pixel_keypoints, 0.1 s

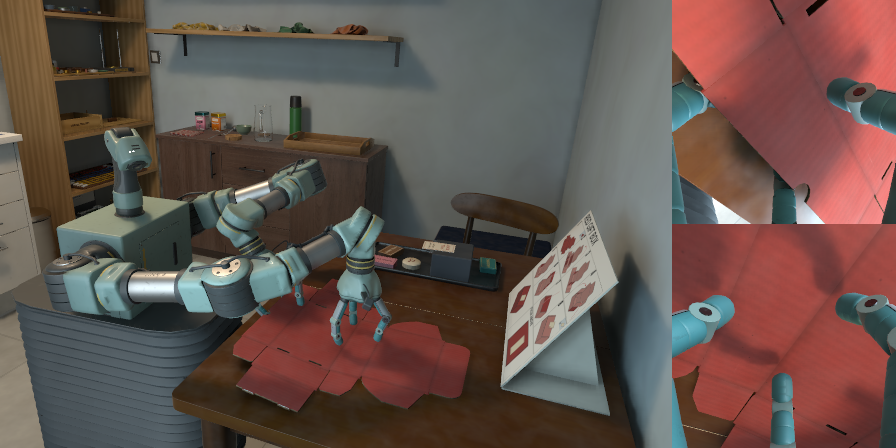R 46 234 1084, -3 94 34, -93 -15 33, 78, tips 0 -46 147, 41 25 150, -41 22 148. L -117 200 1189, 49 86 10, 79 -40 -46, 65, tips 0 41 143, 35 -20 143, -35 -20 143. Base. Camera 620, 4 -94 -34

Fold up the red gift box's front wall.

R496588475515669477475655475t500500499i500498498m501501498 L428560500467614498439632501t500500500i501499501m499499501 B500500500
